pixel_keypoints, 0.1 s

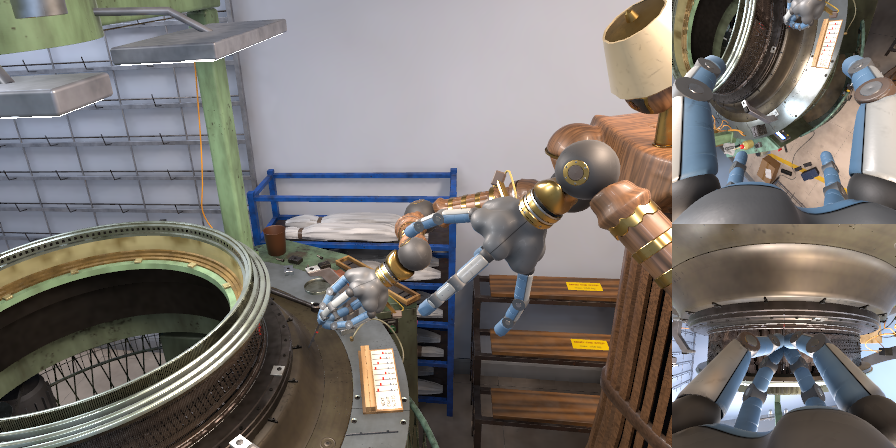R -24 242 1404, -76 60 24, -43 -20 -88, 4, tips 0 -11 179, 11 1 180, -1 12 180, -12 0 180. L 206 91 938, -49 59 64, 57 -34 75, 195, tips 0 110 179, 110 0 179, 0 -110 179, -110 0 179. Camera 996, -7 -91 -41

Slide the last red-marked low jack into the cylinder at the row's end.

R523599499489639496486639501t500504498i495501497m498494497r506501496 L667518500643543500591621500
